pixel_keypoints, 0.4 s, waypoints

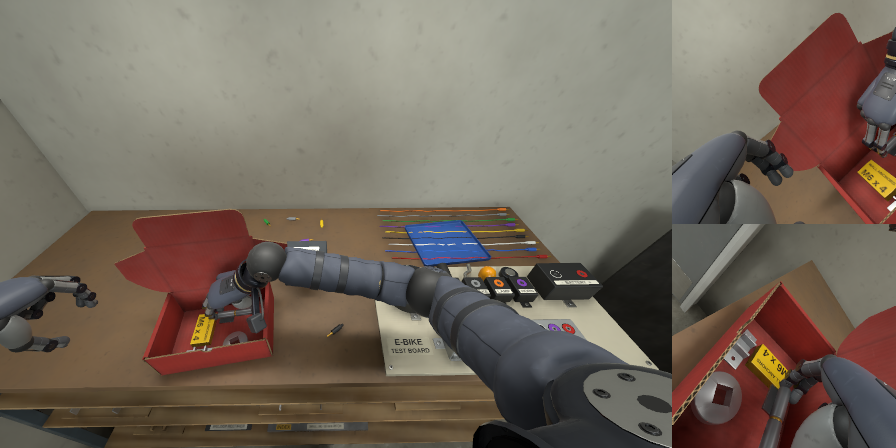R -237 205 606, -5 60 80, -99 7 -11, 70, tips 16 3 125, 23 93 125, 6 84 125, -10 43 56, -22 42 51. L -415 152 403, 1 57 82, -5 82 -57, 44, tips 15 -17 124, 23 -76 125, 6 -77 126, -10 -40 67, -22 -39 59. Base. Head -22 40. Camera 1428, 0 -77 -64

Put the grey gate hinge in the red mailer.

R391615554420638544389642547t501518500i497483500m501499500r500500500l500500500 L153602500223678496251610503t500500500i500500500m500500500r500500499l500500500 B500500500
